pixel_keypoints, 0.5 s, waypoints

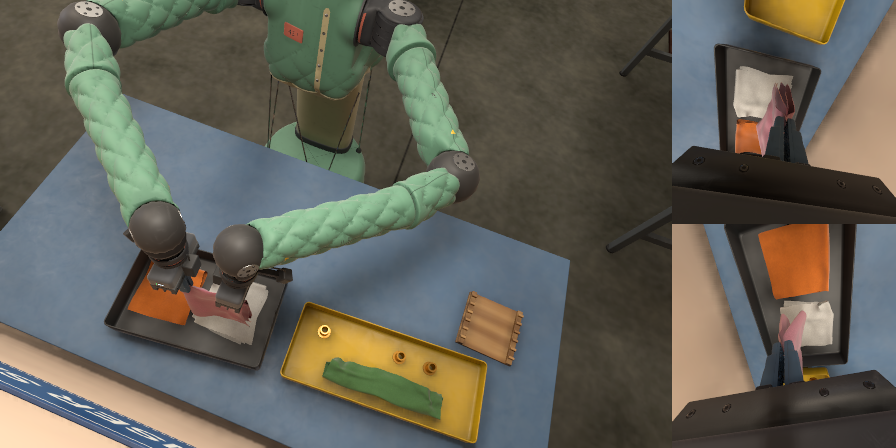R -313 126 878, -7 58 81, 21 -79 58, 4. L -205 157 875, -21 54 81, -23 78 -58, 4. Base. Camera 1089, 9 -44 -89

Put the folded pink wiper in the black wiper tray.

R329586503341635501344623498 L396614503392656501395644497 B500500500
